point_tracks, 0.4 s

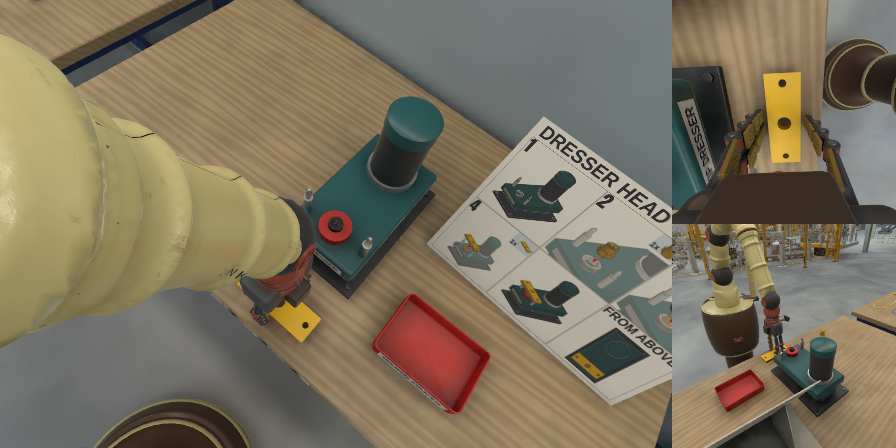R -97 130 628, -13 43 90, -64 66 -40, 63. Camera 1514, 13 -43 -89
0: (277.1, 278.9, 0.521)
1: (294.8, 281.6, 0.645)
2: (260.8, 317.7, 0.612)

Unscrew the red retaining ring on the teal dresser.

0: (277.0, 274.5, 0.506)
1: (295.4, 278.5, 0.630)
2: (259.9, 314.8, 0.596)
